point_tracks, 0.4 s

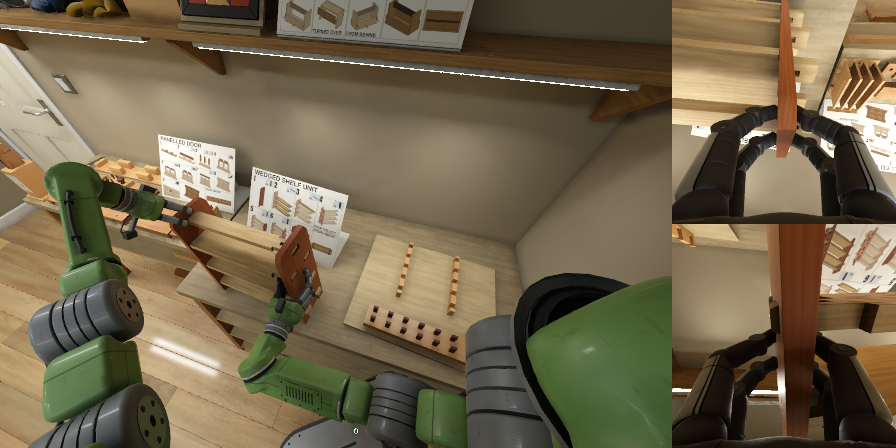R -100 148 729, 28 -70 66, -96 -14 25, 9, tips 18 -13 146, 18 12 146, -18 13 145, -18 -13 146. L -449 -22 741, 30 22 93, -92 -17 34, 9, tips 19 13 145, 18 -12 145, -18 -13 146, -18 12 146. Base. Head -18 48. Camera 1651, 0 -67 -74
0: (283.3, 313.0, 0.650)
1: (305.2, 275.2, 0.726)
2: (295.8, 273.2, 0.733)
3: (0.018, -0.013, 0.146)
4: (0.018, 0.012, 0.146)
5: (-0.018, 0.013, 0.145)
6: (-0.018, -0.013, 0.146)
10: (140.4, 203.4, 0.630)
11: (178.3, 214.7, 0.746)
12: (185.4, 216.3, 0.736)
13: (0.019, 0.013, 0.145)
14: (0.018, -0.012, 0.145)
15: (-0.018, -0.013, 0.146)
16: (-0.018, 0.012, 0.146)
base: (0.000, 0.000, 0.000)
head: (-0.315, 0.836)

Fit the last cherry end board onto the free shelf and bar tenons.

0: (287.4, 317.5, 0.663)
1: (306.8, 279.5, 0.740)
2: (300.5, 277.9, 0.744)
3: (0.018, 0.014, 0.131)
4: (0.017, -0.025, 0.123)
5: (-0.019, -0.023, 0.123)
6: (-0.019, 0.026, 0.120)
10: (149.0, 208.1, 0.627)
11: (185.2, 218.2, 0.744)
12: (190.4, 219.6, 0.738)
13: (0.019, -0.013, 0.131)
14: (0.018, 0.025, 0.121)
15: (-0.018, 0.025, 0.121)
16: (-0.018, -0.025, 0.122)
